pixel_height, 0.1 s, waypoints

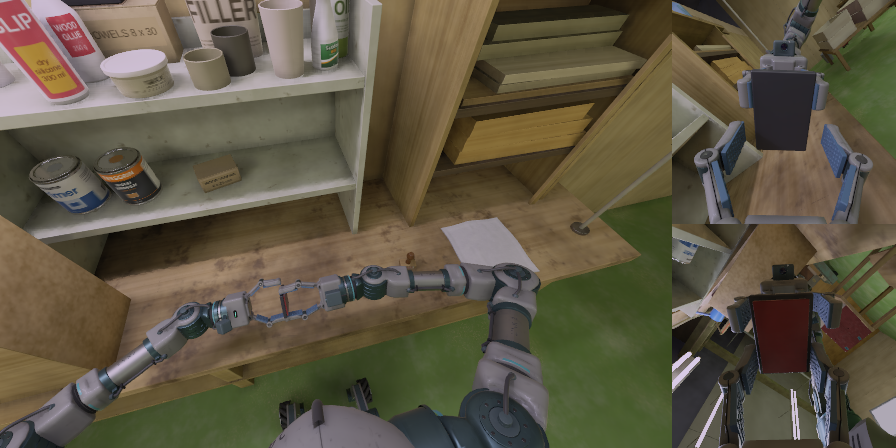R -116 603 237, -97 1 -24, 18 70 -70, 54. L -135 634 260, 97 -1 24, 18 70 -69, 80. Base. Head -14 51. Camera 779, 0 78 62, 100 0 0

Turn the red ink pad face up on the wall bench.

R286302176500500500491 L280298146499500501500 B500499500
